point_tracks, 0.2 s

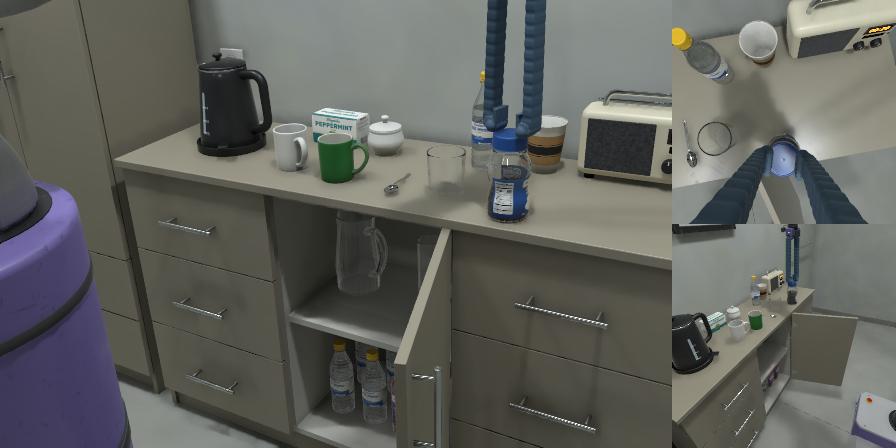R 320 -189 1308, 7 90 42, 66 28 -70, 40. Camera 1386, -6 -91 -42
0: (513.4, 53.5, 1.257)
1: (497.3, 116.6, 1.328)
2: (524.6, 122.5, 1.287)

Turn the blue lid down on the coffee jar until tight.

0: (511.9, 69.1, 1.269)
1: (498.6, 130.1, 1.344)
2: (519.7, 138.2, 1.295)
